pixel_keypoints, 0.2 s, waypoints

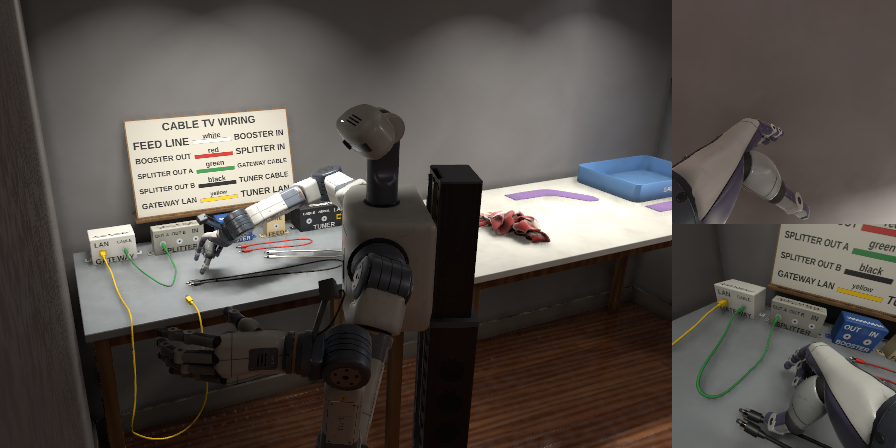R -418 121 1931, -45 86 22, -38 -41 83, 48, tips 15 4 124, 15 90 125, 6 43 74, -10 40 66, -21 39 60. L -200 146 916, -77 -24 59, 63 -19 75, 96, tips 15 12 123, 21 -106 124, 4 -106 125, -13 -107 122, -28 -104 102. Base. Camera 849, 0 -93 -36

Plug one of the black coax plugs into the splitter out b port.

R376512498362571496357554500t500500500m500500500r500500500l500500500 L420692500 B500500500
